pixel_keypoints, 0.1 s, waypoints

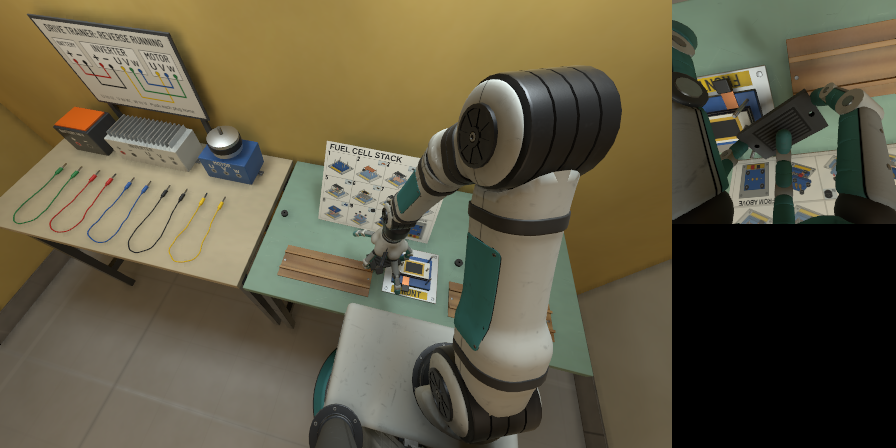R 152 105 872, -1 51 86, -22 -84 50, 144, tips 0 -119 127, 56 -16 147, 68 94 130, 2 -4 136, -55 -16 147. Base. Camera 909, 0 -51 -86

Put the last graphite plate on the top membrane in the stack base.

R577526495572587496565519494t500500501i487501499m500501499r500500500l512502499 B500500500
